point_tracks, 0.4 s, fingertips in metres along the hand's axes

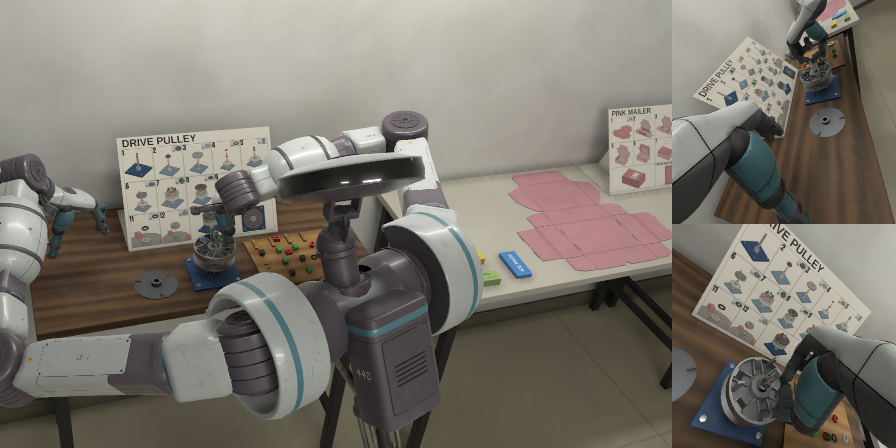R -281 30 1946, -4 77 64, -24 -63 74, 1, tips 24 42 134, 27 71 135, 9 56 79. L -614 37 1808, -14 80 58, -61 40 -69, 119, tips 22 14 152, 30 -129 154, 5 -130 155. Camera 1326, 13 -80 -59
0: (222.9, 197.7, 1.870)
1: (226.0, 237.2, 1.939)
2: (224.9, 232.0, 1.954)
3 thumb: (0.024, 0.042, 0.134)
4 index: (0.027, 0.071, 0.135)
5 middle: (0.009, 0.056, 0.079)
10: (74.4, 197.2, 1.738)
11: (52.6, 250.9, 1.760)
12: (101.5, 226.8, 1.856)
13 thumb: (0.022, 0.014, 0.152)
14 index: (0.030, -0.129, 0.154)
15 middle: (0.005, -0.130, 0.155)

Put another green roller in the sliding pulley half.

0: (222.4, 200.1, 1.871)
1: (225.5, 239.0, 1.942)
2: (224.2, 234.0, 1.956)
3 thumb: (0.025, 0.048, 0.131)
4 index: (0.028, 0.066, 0.133)
10: (74.5, 197.2, 1.738)
11: (52.7, 250.8, 1.761)
12: (101.5, 226.8, 1.856)
